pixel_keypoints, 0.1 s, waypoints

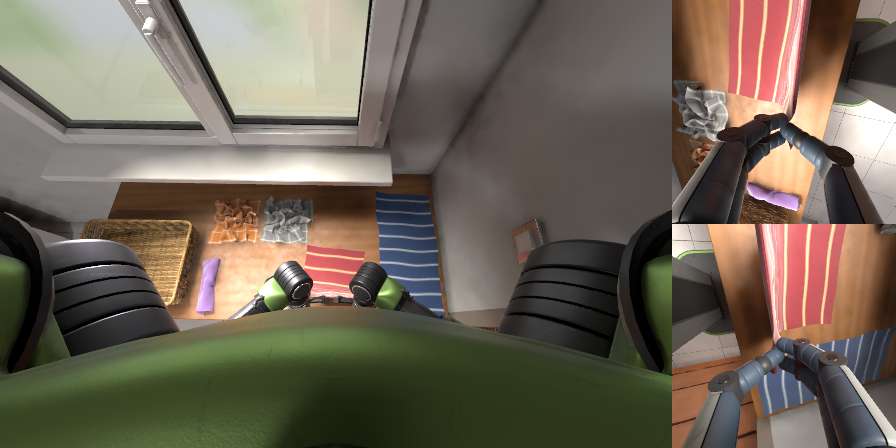R 78 236 825, 0 11 99, 1 -99 11, 0, tips 0 -8 144, 12 1 146, -12 0 146. L -103 235 825, 0 12 99, -1 99 -12, 0, tips 0 5 145, 12 -4 146, -12 -4 147. Base. Head 0 69. Camera 1054, 0 -36 -93

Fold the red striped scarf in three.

R527616497523610497523601497t500520489i500485492m500486492 L462615497468610497468600497t500478487i500517491m500518491 B500500500 E497499
